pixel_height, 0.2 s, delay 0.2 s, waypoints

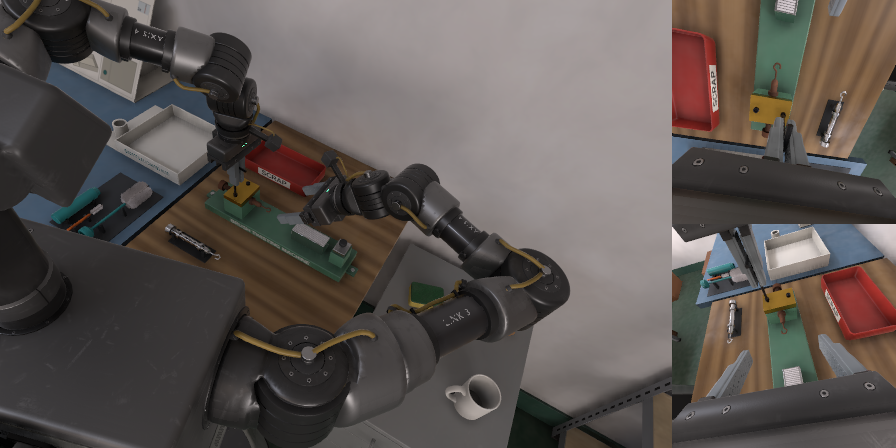R 18 664 595, -67 64 37, 48 0 88, 92. L -118 649 641, 1 100 0, -52 0 -85, 5. Base. Camera 790, 12 76 63, 99 -16 0

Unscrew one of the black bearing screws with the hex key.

R296203127 L236175141499384500496 B500500501
